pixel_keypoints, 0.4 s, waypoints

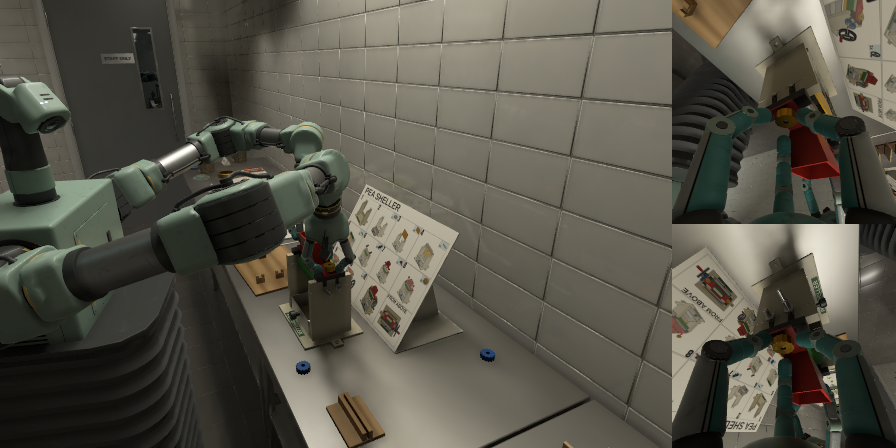R -16 84 930, 3 75 66, -85 -33 41, 33, tips 0 -25 146, 22 11 147, -20 13 147. L -80 29 1065, -4 100 5, 93 1 35, 34, tips 0 25 147, 22 -13 147, -21 -13 146. Base. Camera 618, -2 -93 -37

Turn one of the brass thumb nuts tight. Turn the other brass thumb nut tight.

R505491512503556520483555483t500501500i499500500m499499500 L470446500480517501456517499t500500500i500500500m500500500
